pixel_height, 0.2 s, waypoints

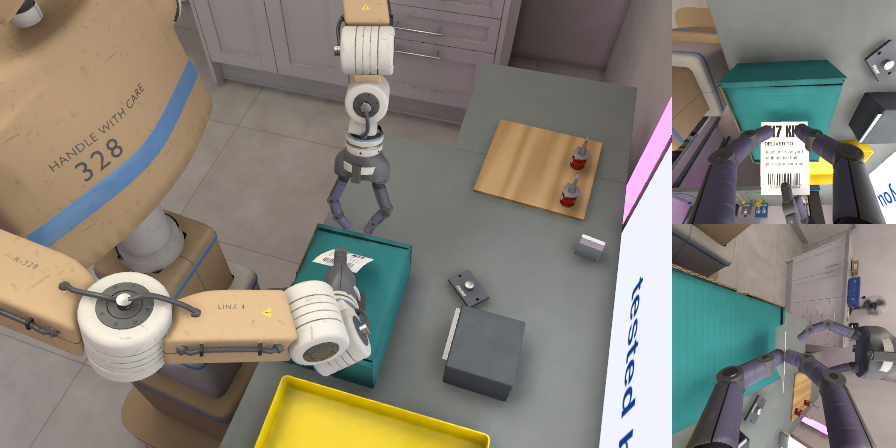R -55 794 506, -3 56 83, 19 -81 55, 0, tips 0 -6 144, 0 6 145. L -22 817 605, -11 94 -33, 95 0 -33, 24, tips 0 20 146, 0 -20 146. Base. Camera 985, -6 80 60, 100 7 0

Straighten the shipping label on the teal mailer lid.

R337272176499503500500t500507496i500490495 L354231158501500500501t500501500i500500500 B500500500
